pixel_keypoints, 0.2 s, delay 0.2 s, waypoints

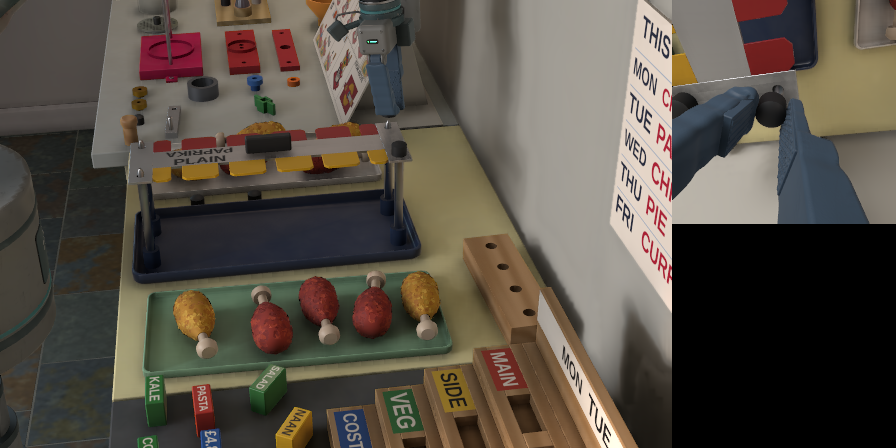R 90 -191 1690, 14 87 47, 31 -49 82, 22. Camera 912, -2 -86 -52

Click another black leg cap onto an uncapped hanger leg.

R545214503552325509556318498
